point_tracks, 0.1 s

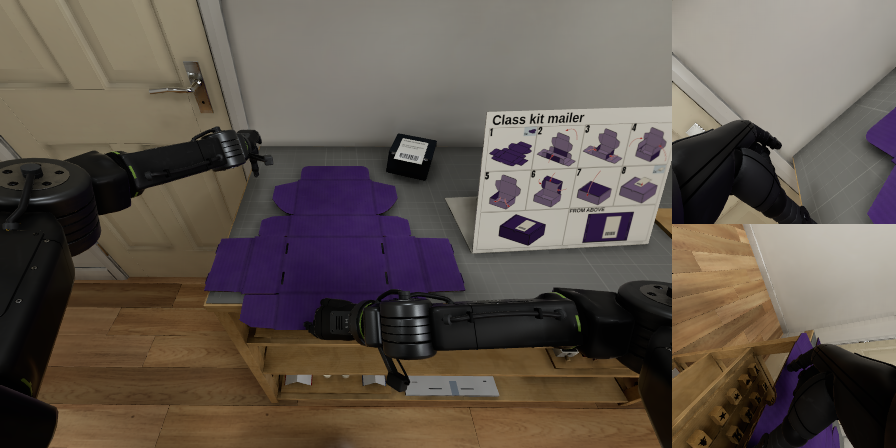R -4 188 546, 0 24 97, -100 0 0, 62, tips 12 -11 103, 13 91 103, 5 36 62, -8 33 56, -18 32 50. L -206 -177 769, 0 33 95, 0 95 -33, 60, tips 13 11 103, 13 -88 104, 5 -36 62, -8 -34 55, -18 -33 50. Base. Head 6 46. Camera 529, 0 -69 -72
0: (332.1, 330.8, 0.430)
1: (354.6, 323.3, 0.546)
2: (310.9, 323.3, 0.546)
3: (0.012, -0.011, 0.103)
4: (0.013, 0.091, 0.103)
5: (0.005, 0.036, 0.062)
6: (-0.008, 0.033, 0.056)
7: (-0.018, 0.032, 0.050)
10: (243.2, 126.5, 0.655)
11: (255.5, 169.0, 0.756)
12: (258.2, 142.6, 0.782)
13: (0.013, 0.011, 0.103)
14: (0.013, -0.088, 0.104)
15: (0.005, -0.036, 0.062)
16: (-0.008, -0.034, 0.055)
17: (-0.018, -0.033, 0.050)
base: (0.000, 0.000, 0.000)
head: (0.105, 0.803)

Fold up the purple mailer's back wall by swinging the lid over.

0: (331.9, 335.1, 0.431)
1: (354.2, 323.8, 0.549)
2: (311.0, 323.8, 0.549)
3: (0.015, -0.010, 0.103)
4: (0.014, 0.092, 0.103)
10: (243.0, 126.5, 0.655)
11: (255.3, 169.0, 0.756)
12: (258.1, 142.5, 0.782)
13: (0.013, 0.010, 0.103)
14: (0.012, -0.089, 0.104)
